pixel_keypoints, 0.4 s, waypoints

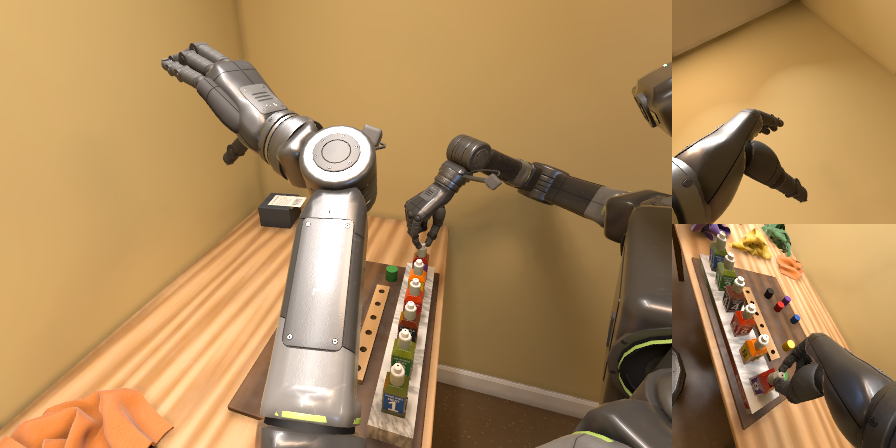R 204 44 789, 4 87 49, -93 21 -30, 1, tips 16 36 124, 16 59 124, 7 45 65, -10 42 57, -22 41 52. L -159 -143 436, -73 2 68, 29 92 28, 96, tips 15 12 123, 21 -106 124, 4 -106 125, -13 -107 122, -28 -104 102. Camera 574, -2 -87 -49

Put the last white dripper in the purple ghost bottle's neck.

R591458501591525502581529500t500497500i500503500m500500500r501499501l501500500 L432290499394399499359264500
